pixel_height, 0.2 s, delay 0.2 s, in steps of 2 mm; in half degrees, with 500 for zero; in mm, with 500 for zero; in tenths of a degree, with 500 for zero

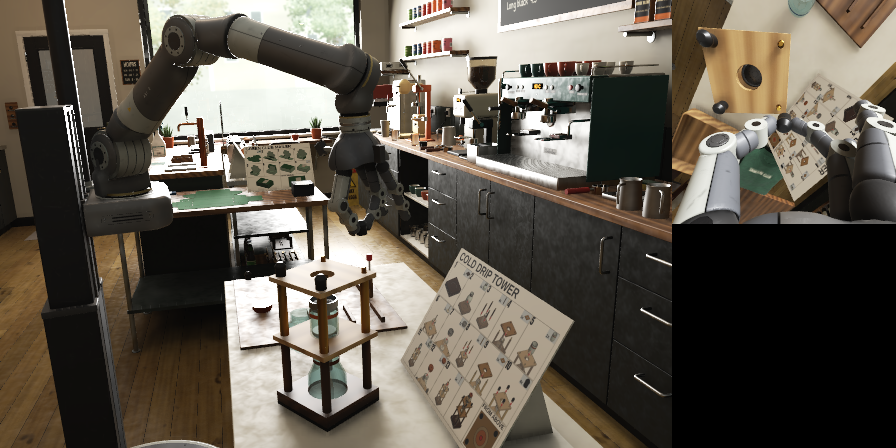R 37 267 1063, 3 100 4, 71 -5 70, 16, tips 0 -21 175, 30 99 175, 0 18 177, -30 99 175. Base. Camera 1427, -1 25 97, 100 4 0

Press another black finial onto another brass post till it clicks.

R363241562499500499485t500527487i500500500m500460478r500500500 B500500500
